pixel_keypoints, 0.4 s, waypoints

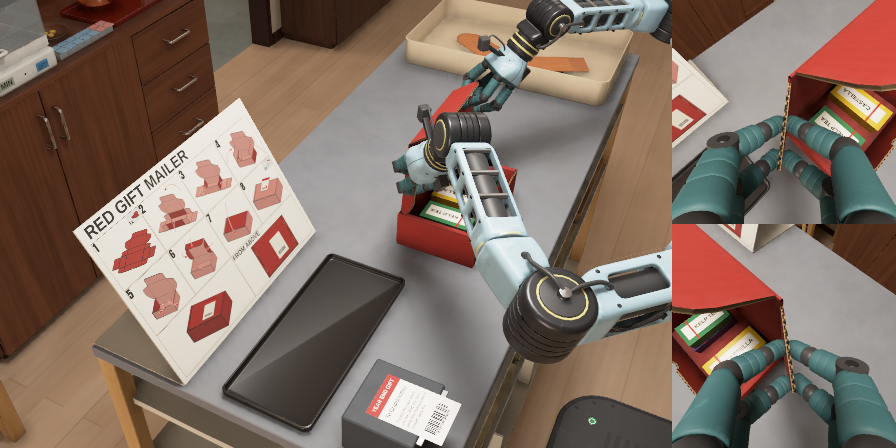R 271 -237 1435, -59 69 41, -28 -65 71, 0, tips 19 -4 131, 19 9 129, -19 13 130, -19 1 127. L 135 -78 1247, -21 23 95, 96 -16 25, 0, tips 19 7 130, 19 -5 130, -19 -9 131, -19 4 129. Base. Camera 1764, -1 -77 -64

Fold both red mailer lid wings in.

R699324453643355479647348479t500530477i500461468m500457465r500532470 L663407548606431520602440513t500469478i500540464m500543460r500463467 B501501500
